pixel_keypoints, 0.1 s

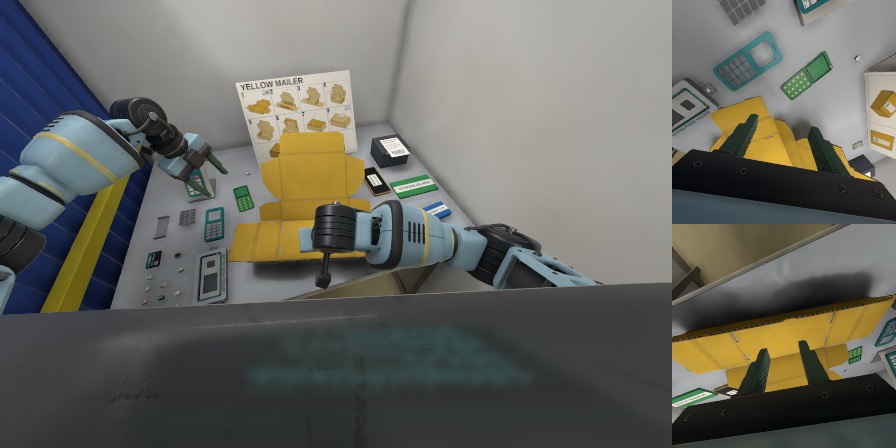R -38 51 567, -17 20 96, -98 8 -19, 41. L -343 -120 631, 27 47 84, 41 -85 34, 70. Base. Camera 1436, 0 -61 -79

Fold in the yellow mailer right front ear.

R517530461511539465495541470 L349393499394422493372456509 B500500500
